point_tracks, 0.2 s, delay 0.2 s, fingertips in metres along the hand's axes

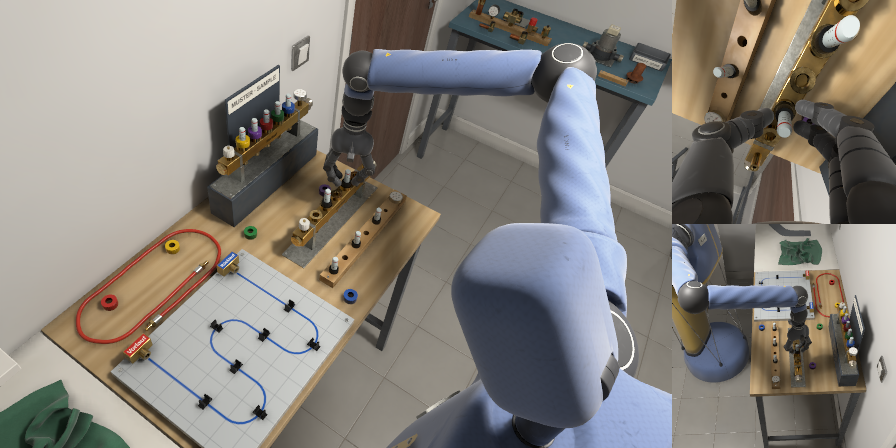R 32 -130 1439, -9 66 75, -98 -18 4, 27, tips 0 -25 176, 15 24 178, -15 24 178. Camera 1118, 9 -66 -75
0: (350.9, 144.4, 1.350)
1: (354.4, 178.6, 1.438)
2: (338.2, 175.8, 1.440)
3 thumb: (0.000, -0.025, 0.176)
4 index: (0.015, 0.024, 0.178)
5 middle: (-0.015, 0.024, 0.178)

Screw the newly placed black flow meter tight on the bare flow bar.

0: (351.0, 143.9, 1.350)
1: (353.1, 173.8, 1.450)
2: (339.5, 179.5, 1.430)
3 thumb: (0.000, -0.026, 0.176)
5 middle: (-0.015, 0.025, 0.178)
